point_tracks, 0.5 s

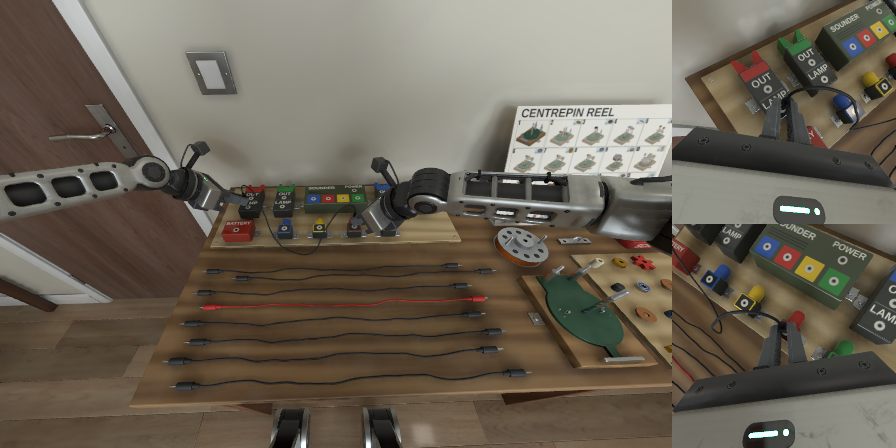R 55 -12 549, -47 20 86, 68 -54 50, 10. L -252 -65 594, 48 13 87, 72 50 -47, 10. Base. Head 0 47. Camera 465, 0 -68 -73
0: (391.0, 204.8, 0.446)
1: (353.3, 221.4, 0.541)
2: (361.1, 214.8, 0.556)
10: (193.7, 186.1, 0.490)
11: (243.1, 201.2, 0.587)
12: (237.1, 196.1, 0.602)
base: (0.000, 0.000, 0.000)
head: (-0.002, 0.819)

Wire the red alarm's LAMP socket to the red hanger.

0: (388.4, 210.7, 0.460)
1: (354.4, 226.1, 0.558)
2: (359.5, 221.8, 0.568)
10: (198.3, 192.1, 0.504)
11: (244.1, 206.4, 0.604)
12: (240.2, 202.9, 0.614)
